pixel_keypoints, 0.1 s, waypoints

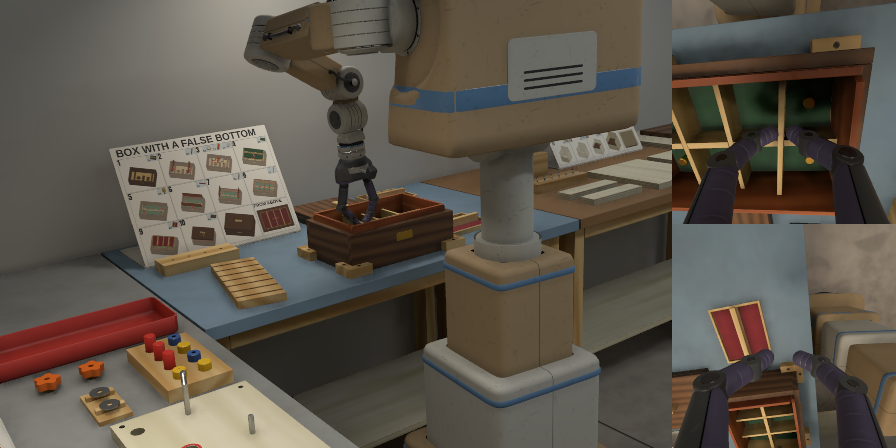R 370 -167 1851, 7 96 26, 38 22 -90, 18, tips 0 -18 145, 0 17 145. L 54 -8 1751, 12 94 31, -85 27 -46, 7, tips 0 11 146, 0 -13 147. Base. Camera 1381, -7 -96 -27

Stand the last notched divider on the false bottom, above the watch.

R639352525634424526645428524t500499501i500502501 L508389477506471479521468475t500505500i500498500 B500500500
